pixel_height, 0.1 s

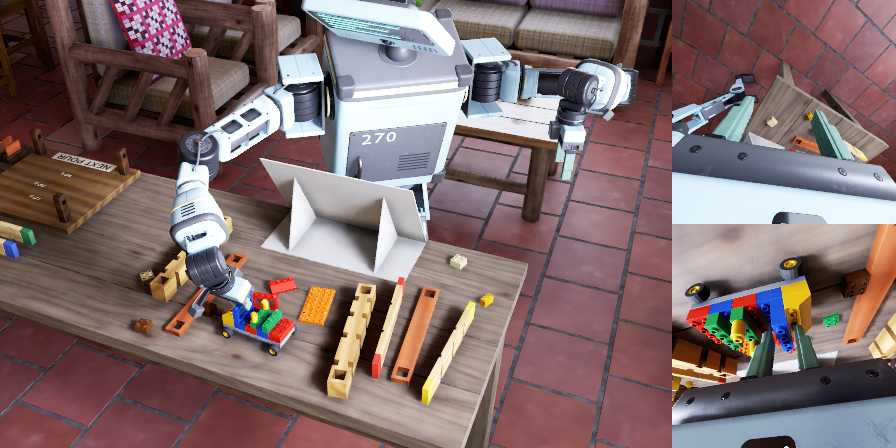R -249 1152 1295, 22 88 42, -89 0 46, 26. L 526 931 1521, -1 100 -1, -8 -1 -100, 75. Base. Camera 1244, -1 58 81, 100 2 0

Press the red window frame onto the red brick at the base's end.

R239299099500500500540 L562165313
